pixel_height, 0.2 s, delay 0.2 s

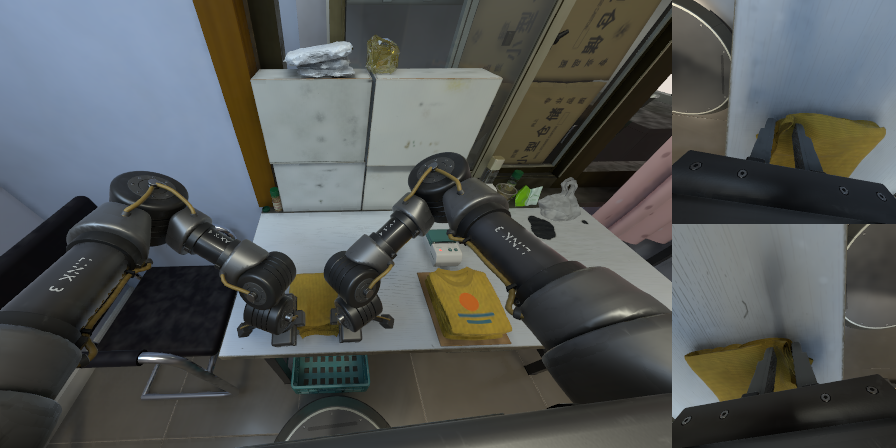R 20 634 241, -11 97 22, 4 22 -97, 22. L -113 634 234, 8 97 23, -8 -22 97, 24. Base. Camera 651, 0 71 70, 100 0 0

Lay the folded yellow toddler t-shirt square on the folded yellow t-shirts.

R342321015506501501496 L294323015506499500495 B500500500
